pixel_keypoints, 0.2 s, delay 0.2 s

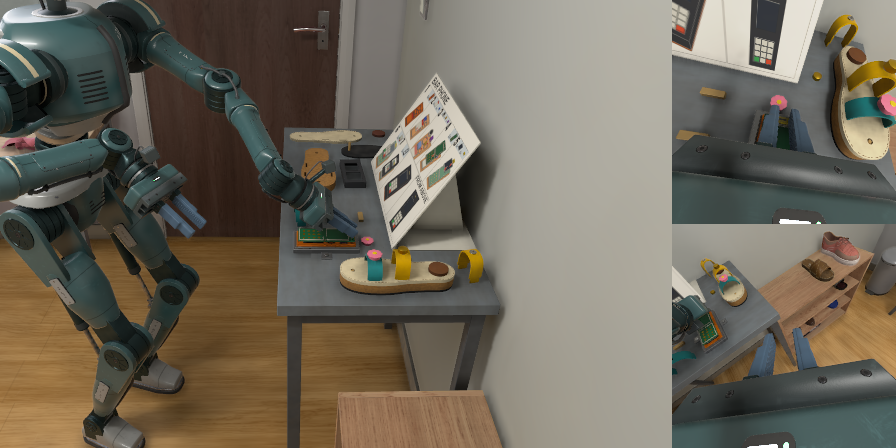R -268 4 1072, 72 69 4, -42 48 -77, 26. L 34 10 1276, 76 52 38, 5 55 -84, 15. Base. Camera 749, 5 -84 -55

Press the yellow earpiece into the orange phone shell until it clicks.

R313437500367495500352512500 L474473510513523515513512509 B500500500
